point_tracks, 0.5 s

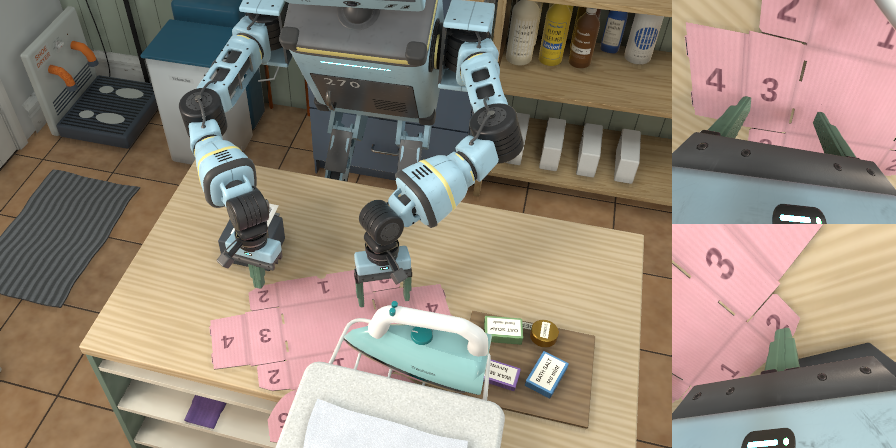R -171 128 1704, 4 75 66, -92 -23 32, 0. L 103 158 1654, 6 78 63, -99 13 -6, 88. Base. Camera 1363, -4 -68 -73
0: (251.6, 240.8, 1.625)
1: (261.9, 281.7, 1.701)
2: (254.0, 279.5, 1.707)
10: (381.4, 254.6, 1.579)
11: (358.2, 299.8, 1.651)
12: (407.5, 292.9, 1.657)
base: (0.000, 0.000, 0.000)

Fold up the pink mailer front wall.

0: (270.2, 232.5, 1.632)
1: (278.4, 272.8, 1.710)
2: (272.4, 268.4, 1.720)
10: (372.9, 278.2, 1.572)
11: (344.9, 324.5, 1.639)
12: (404.8, 317.4, 1.645)
base: (0.000, 0.000, 0.001)
